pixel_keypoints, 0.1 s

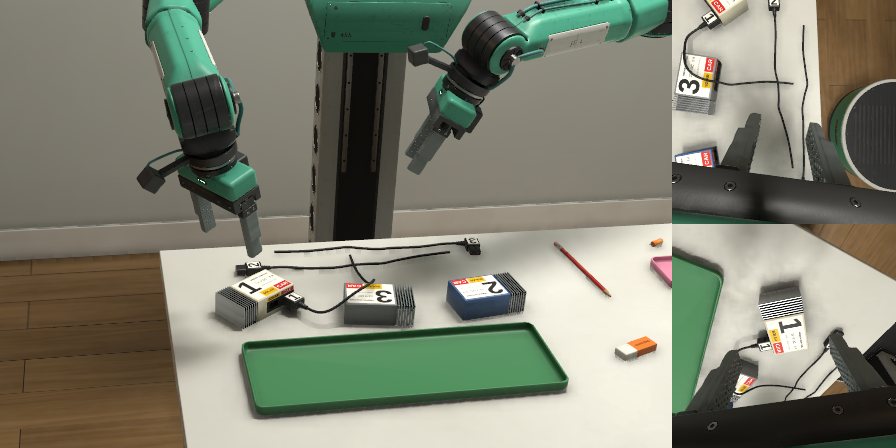R -144 14 1531, 12 77 62, -73 -36 59, 84. L 120 -100 1682, -51 77 39, -1 -46 89, 44. Camera 865, 5 -89 -46

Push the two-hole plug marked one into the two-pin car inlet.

R379408501 L622303500
